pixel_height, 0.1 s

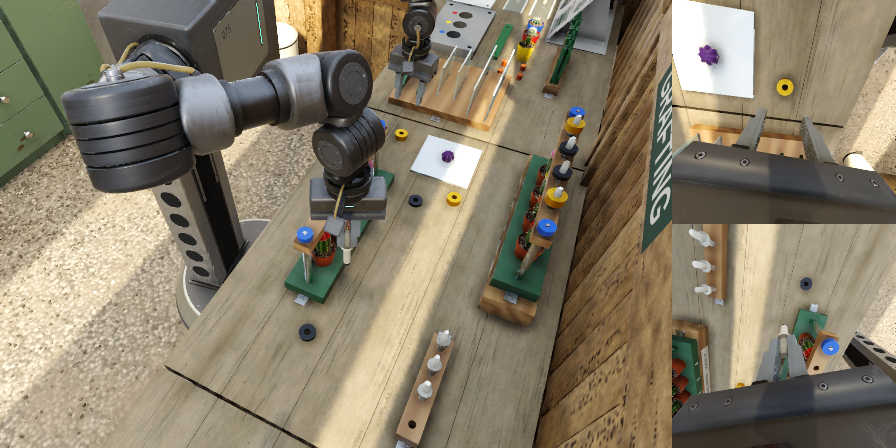R 16 611 461, 1 100 -1, -100 1 -1, 11. L 184 726 1004, 0 100 0, -86 -1 51, 48. Camera 847, 0 78 63, 100 0 0

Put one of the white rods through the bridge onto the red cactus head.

R332207252501482501489 L408095121500500500500
